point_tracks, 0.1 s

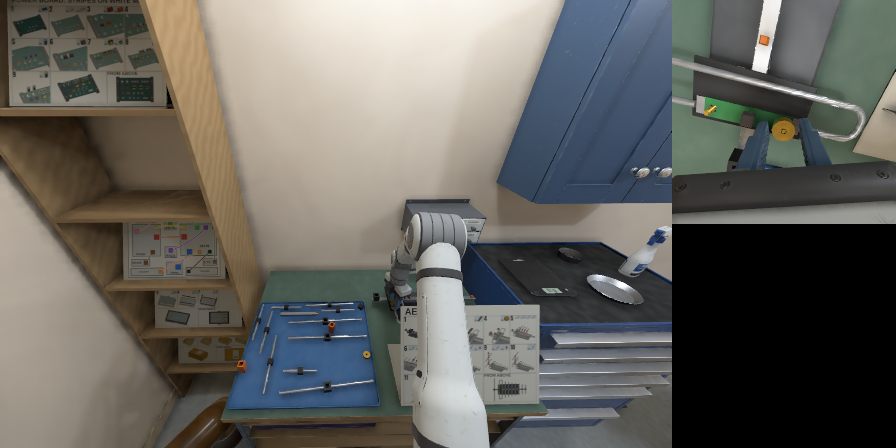R 238 319 919, 0 86 51, 36 48 -80, 33. Base. Camera 1619, 0 -86 -51
0: (397.3, 279.4, 0.857)
1: (389.5, 296.1, 0.940)
2: (396.8, 305.8, 0.897)
base: (0.000, 0.000, 0.000)

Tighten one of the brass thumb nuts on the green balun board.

0: (397.2, 279.4, 0.858)
1: (387.2, 297.6, 0.933)
2: (399.0, 304.1, 0.905)
